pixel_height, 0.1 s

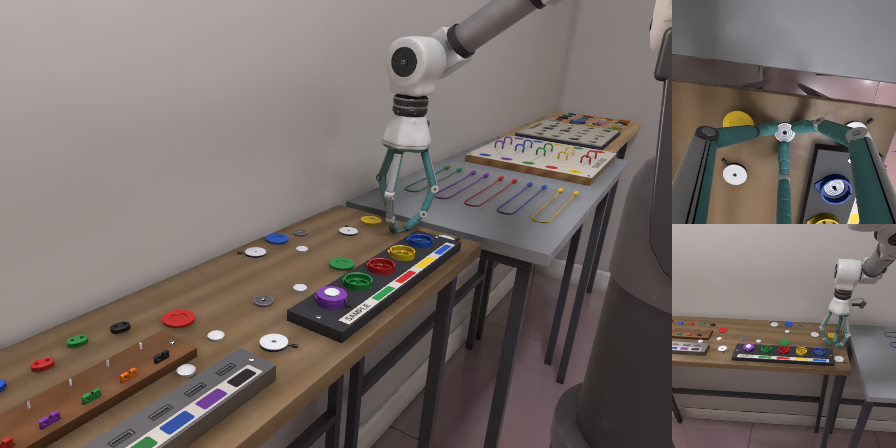R 134 363 972, 0 100 0, 55 0 -84, 20, tips 0 -15 199, 15 9 199, -14 8 199. Base. Camera 374, 2 35 93, 100 -6 0

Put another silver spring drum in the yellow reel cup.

R397223013500500500480t500506498i492496498m508495497 B500500500
